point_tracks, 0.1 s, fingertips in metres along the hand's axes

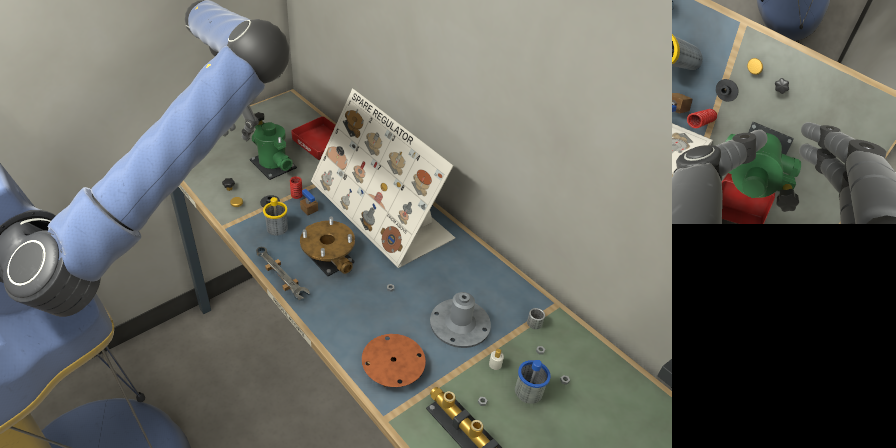R -281 -265 1862, 2 73 68, -82 -38 43, 43, tips 0 -33 176, 15 32 178, -15 32 178. Base. Camera 1233, -2 -73 -68
0: (230.2, 92.4, 1.780)
1: (244.0, 132.8, 1.848)
2: (227.3, 125.7, 1.875)
3 thumb: (0.000, -0.033, 0.176)
4 index: (0.015, 0.032, 0.178)
5 middle: (-0.015, 0.032, 0.178)
base: (0.000, 0.000, 0.000)

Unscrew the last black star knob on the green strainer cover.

0: (234.9, 82.8, 1.789)
1: (245.5, 125.1, 1.851)
2: (235.0, 114.9, 1.890)
